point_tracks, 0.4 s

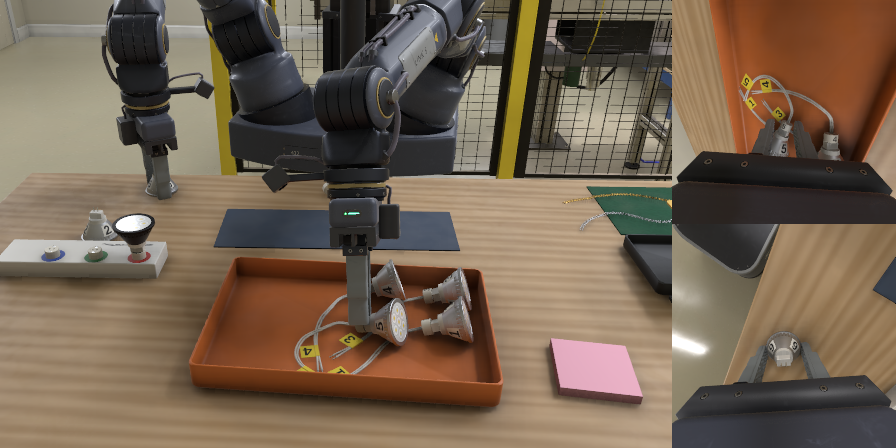R -278 -63 1020, 0 88 48, 48 42 -77, 48. L 26 93 703, 3 100 6, 12 -6 99, 27. Camera 450, 0 -88 -48
0: (147.1, 109.5, 0.962)
1: (151.6, 175.0, 1.046)
2: (163.7, 191.5, 0.994)
10: (356.0, 197.5, 0.696)
11: (360.8, 304.8, 0.726)
12: (357.0, 313.1, 0.679)

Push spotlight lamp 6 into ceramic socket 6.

0: (145.0, 94.1, 0.949)
1: (153.2, 162.5, 1.031)
2: (163.5, 176.0, 0.985)
10: (356.0, 171.4, 0.688)
11: (360.5, 280.8, 0.719)
12: (356.9, 287.7, 0.672)
